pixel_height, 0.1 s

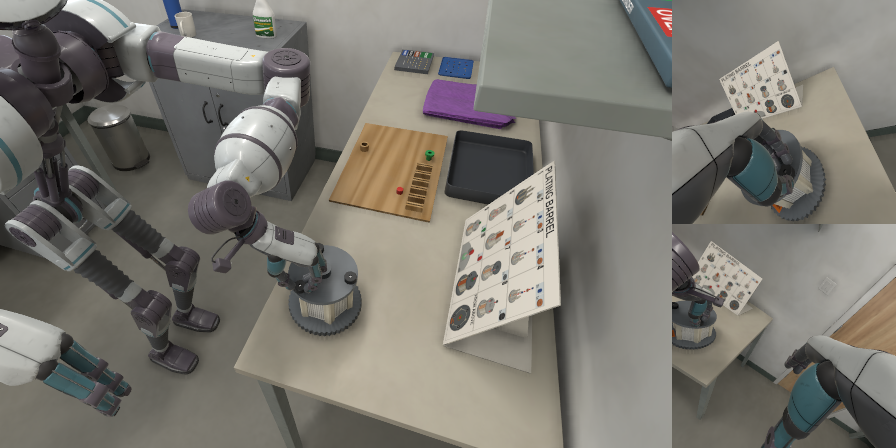R -362 504 193, 0 100 0, 96 0 -27, 119, tips 21 -14 152, 30 130 154, 6 130 155. L -93 687 467, 0 100 0, -99 0 -13, 16, tips 22 -41 152, 33 -78 154, 8 -77 154. Base. Camera 844, -1 73 68, 100 2 0

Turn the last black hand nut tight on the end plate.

R069378340i500500500m500500500 L298282155500521500485t504470488i498516495m500515493 B500500500
